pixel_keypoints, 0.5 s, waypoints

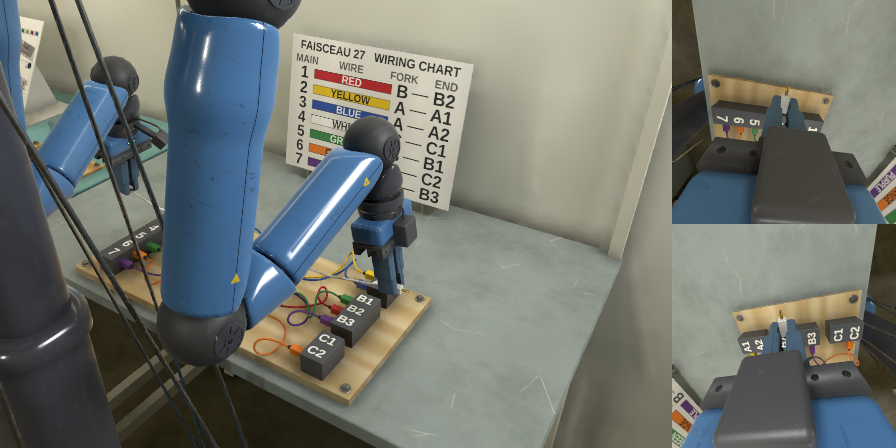R 83 87 925, 16 86 48, -54 48 -69, 11. L -404 -76 1193, -12 78 62, 54 -47 69, 11. Base. Camera 1534, 0 -85 -53

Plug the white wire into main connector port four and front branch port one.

R512523439527632427521643433 L259392441265472439256478444
